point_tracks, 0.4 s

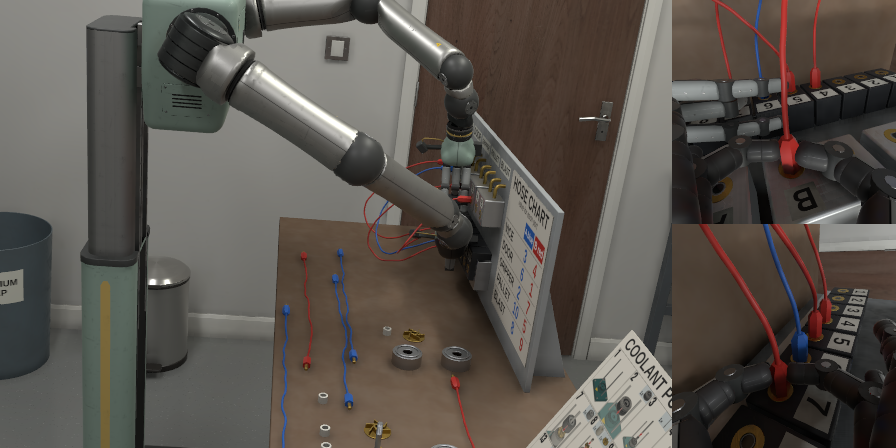R 272 51 2076, 9 16 98, 6 -99 15, 7, tips 0 -17 129, 23 78 145, 0 8 130, -23 77 145. L 284 -81 2061, 2 82 57, 16 -56 81, 8, tips 0 16 127, 23 -87 141, 0 -9 128, -23 -78 145. Base. Camera 818, 9 -94 -34
0: (450.9, 237.2, 1.958)
1: (448.4, 249.9, 2.074)
2: (448.9, 238.7, 2.078)
3: (0.000, -0.017, 0.129)
4: (0.023, 0.078, 0.145)
5: (0.000, 0.008, 0.130)
6: (-0.023, 0.077, 0.145)
10: (457.4, 145.0, 1.993)
11: (454.7, 186.0, 2.072)
12: (454.1, 192.2, 2.050)
13: (0.000, 0.016, 0.127)
14: (0.023, -0.087, 0.141)
15: (0.000, -0.009, 0.128)
16: (-0.023, -0.078, 0.145)
base: (0.000, 0.000, 0.000)

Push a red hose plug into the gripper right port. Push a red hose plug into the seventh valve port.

0: (456.1, 236.4, 1.959)
1: (453.9, 247.6, 2.075)
2: (454.2, 239.3, 2.078)
3: (0.000, 0.002, 0.117)
5: (0.000, -0.017, 0.112)
6: (-0.023, 0.078, 0.145)
10: (462.3, 148.1, 1.992)
11: (459.5, 190.0, 2.067)
12: (459.1, 194.5, 2.051)
13: (0.000, 0.001, 0.118)
14: (0.023, -0.089, 0.140)
15: (0.000, 0.013, 0.112)
